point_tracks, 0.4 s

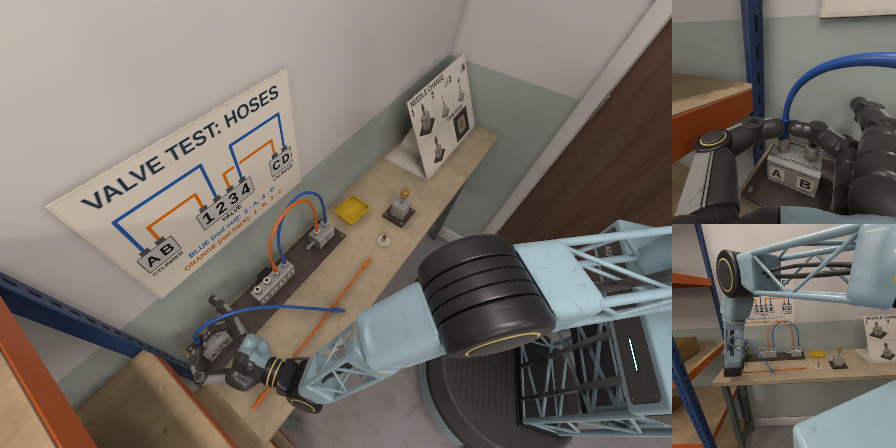R -320 277 699, -95 -27 16, 32 -78 54, 4, tips 0 -12 159, 30 94 176, 0 15 160, -30 95 177. Camera 831, 1 -57 -82
0: (244.0, 360.0, 0.680)
1: (194.7, 347.2, 0.693)
2: (200.5, 337.1, 0.706)
3: (0.000, -0.012, 0.159)
4: (0.030, 0.094, 0.176)
5: (0.000, 0.015, 0.160)
6: (-0.030, 0.095, 0.177)

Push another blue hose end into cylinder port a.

0: (245.3, 361.1, 0.688)
1: (197.1, 347.8, 0.702)
2: (201.9, 339.3, 0.713)
3: (0.000, 0.007, 0.145)
4: (0.030, 0.095, 0.176)
5: (0.000, -0.014, 0.140)
